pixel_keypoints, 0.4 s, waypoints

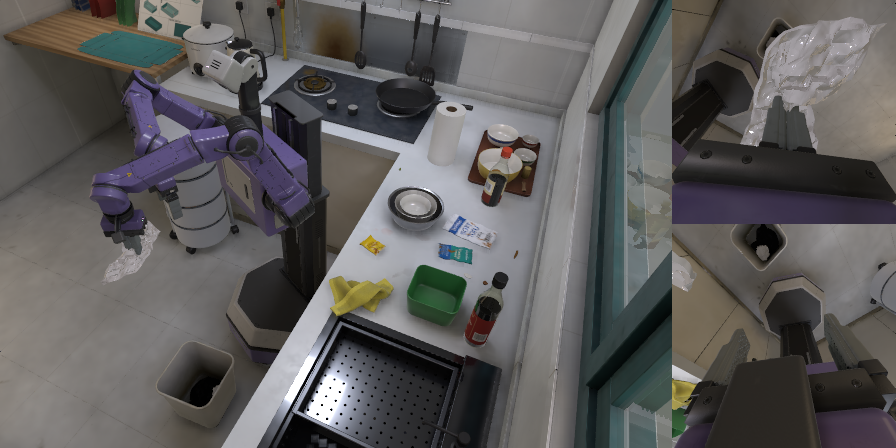R -496 -57 1348, -2 71 70, -61 -56 56, 94. L -541 67 1215, -2 71 70, -99 6 -9, 5. Base. Camera 1899, 2 -71 -70

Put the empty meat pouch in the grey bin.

R324423500 L286488501294536500307535501 B500500426
